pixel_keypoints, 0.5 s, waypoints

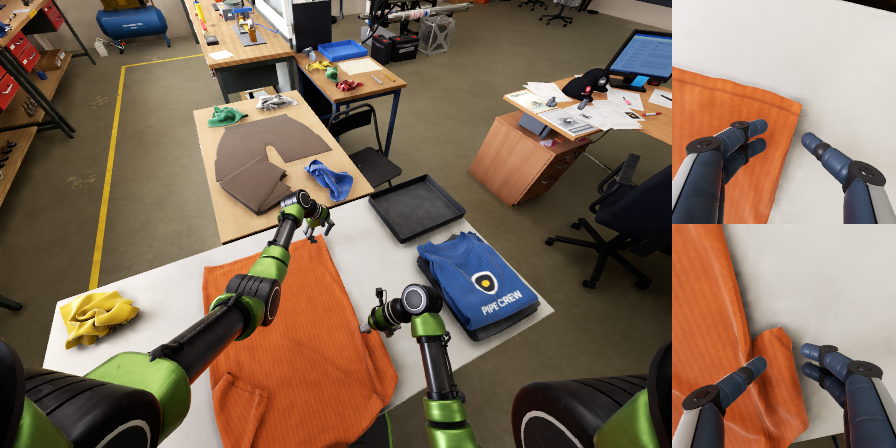R 127 319 784, -4 57 82, 98 -14 14, 36, tips 0 -27 145, 12 26 146, -12 26 146. L -63 45 1007, 0 62 78, 87 -39 30, 37, tips 0 28 146, 12 -26 147, -12 -26 147. Base. Head 0 52. Camera 868, 0 -62 -79

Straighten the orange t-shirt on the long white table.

R546644537529665528549656532t500499500i500500500m500500500 L481490533491514530476522531t500500500i500500500m500499500 B500500500
